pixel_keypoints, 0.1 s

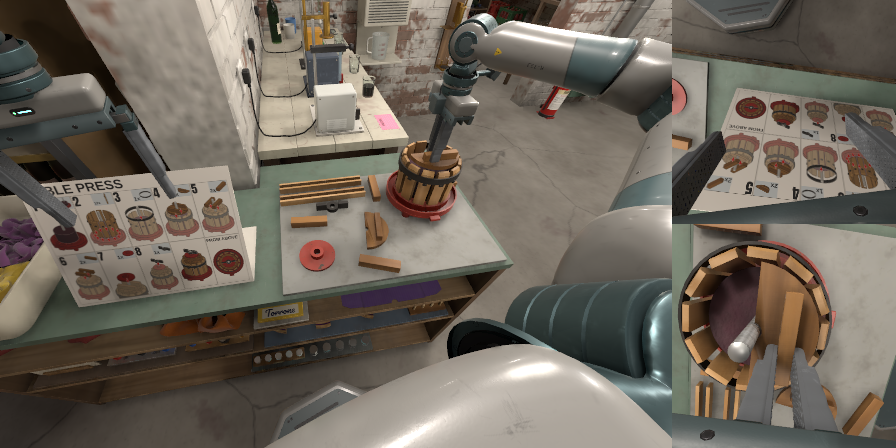R 262 -187 681, 0 64 77, 16 76 -63, 15. L -334 -34 389, 0 65 76, -90 33 -28, 128. Base. Camera 610, 0 -64 -76

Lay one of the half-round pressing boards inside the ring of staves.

R609335509593396501596402515 B500500500
